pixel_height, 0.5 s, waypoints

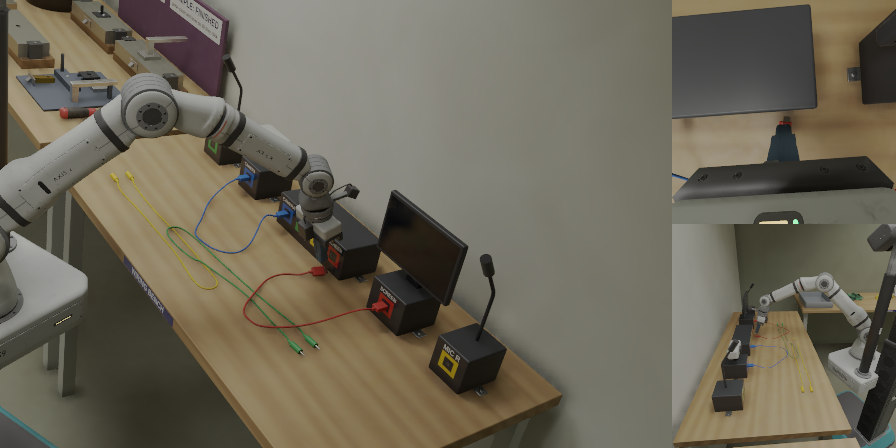R 165 974 1553, 25 95 18, 59 -1 -81, 0. Base. Camera 1027, 10 49 86, 98 -20 0

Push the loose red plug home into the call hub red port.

R323254053 B500500500
